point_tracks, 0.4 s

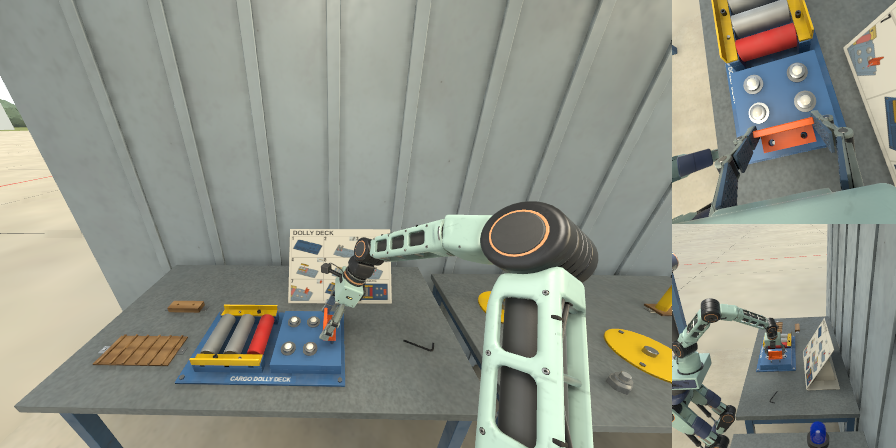R -30 303 700, -43 82 38, 1 -41 91, 89. Base. Camera 663, 0 -91 -41
0: (342.4, 292.9, 0.655)
1: (324.4, 335.0, 0.650)
2: (326.0, 306.7, 0.749)
base: (0.000, 0.000, 0.000)

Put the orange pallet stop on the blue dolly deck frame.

0: (343.3, 293.8, 0.656)
1: (325.0, 334.3, 0.655)
2: (326.6, 308.4, 0.746)
